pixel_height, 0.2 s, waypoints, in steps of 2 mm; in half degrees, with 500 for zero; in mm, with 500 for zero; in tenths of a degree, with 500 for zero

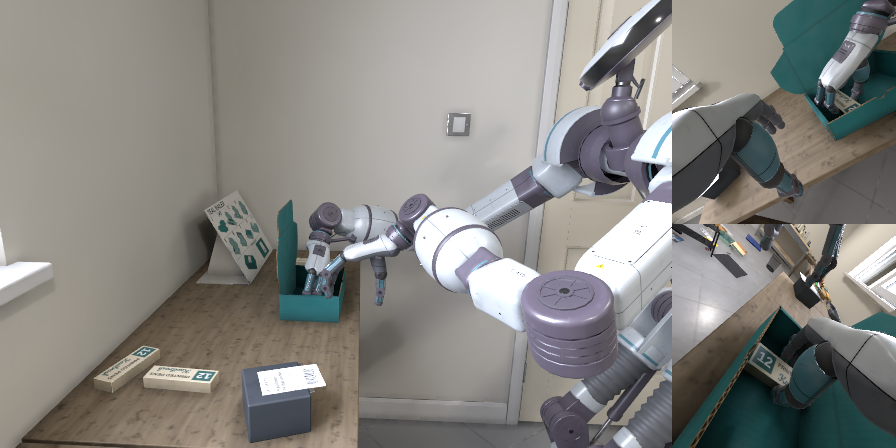R -63 525 1232, -21 98 -7, -7 -8 -99, 42, tips 21 24 153, 30 86 155, 6 87 154. L 49 427 1047, -17 99 2, 98 17 -7, 101, tips 21 3 154, 30 -118 155, 6 -118 155. Base. Camera 1333, 0 24 97, 100 -1 0

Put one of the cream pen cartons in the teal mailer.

R311299405500500500503t500498500i500502500m500501500 L353292453500500500499t500500500i500500500m500500500 B500499500
